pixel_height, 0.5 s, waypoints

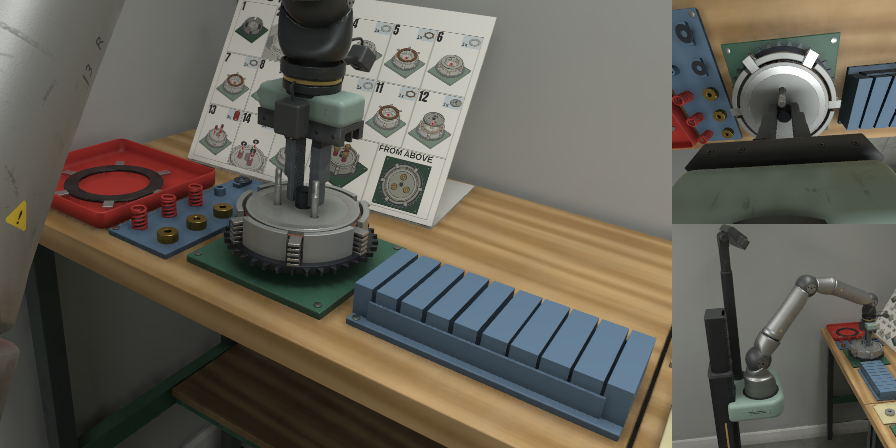R -13 294 702, 0 100 0, 83 0 -55, 19. Camera 372, 3 43 90, 100 -7 0

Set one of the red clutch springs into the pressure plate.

R305188081500500500515
